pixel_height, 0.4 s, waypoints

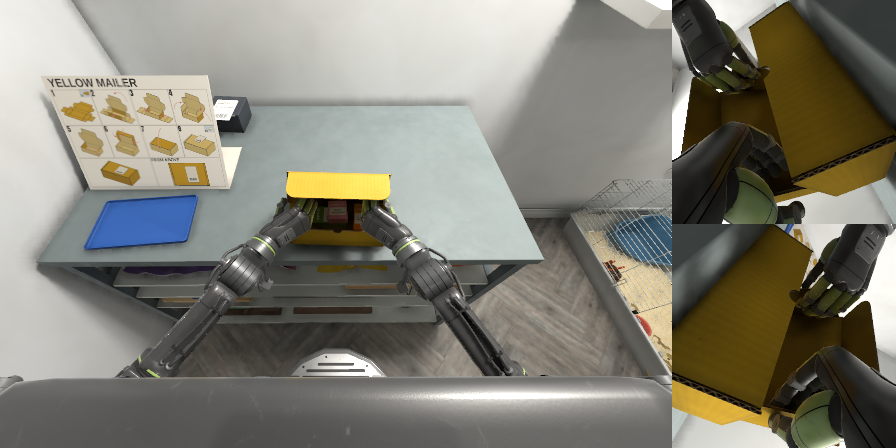R 105 489 393, 15 10 98, -98 -13 17, 0, tips 15 35 123, 21 47 124, 4 49 124, -12 58 120, -27 54 108. L -102 499 400, -10 11 99, -99 12 -11, 34, tips 15 -22 124, 21 -71 125, 4 -72 125, -12 -72 121, -28 -73 110. Base. Head 0 56. Camera 605, 0 83 55, 100 0 0

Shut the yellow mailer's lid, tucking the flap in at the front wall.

R378200114499500500500t502519493i498488494m500495497r500500500l500500500 L287214105500500500499t500500501i500499500m500501501r500500500l500500500 B499500500
